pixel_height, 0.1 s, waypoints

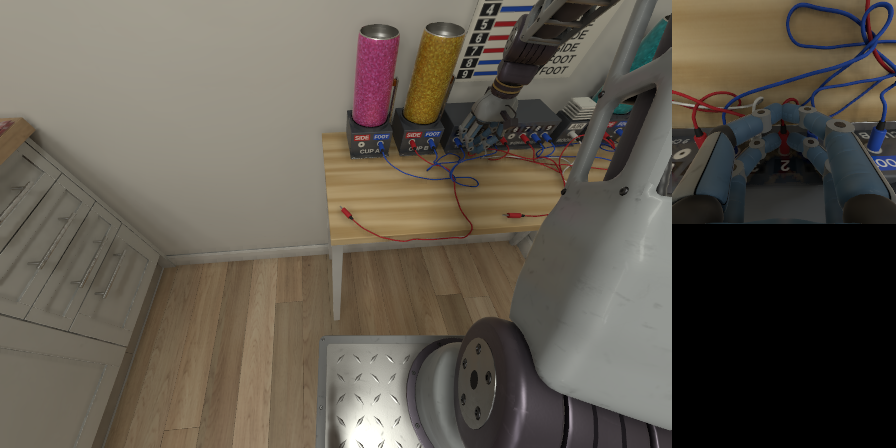R 381 446 582, 0 100 4, -100 1 -7, 0, tips 19 -7 144, 18 3 143, -18 10 146, -18 -11 146. Base. Head 0 55. Camera 493, 0 82 58, 100 0 0

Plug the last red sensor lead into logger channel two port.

R473144047500500500500t499495501i500507501m500500499r500501499 B500500500 E500497
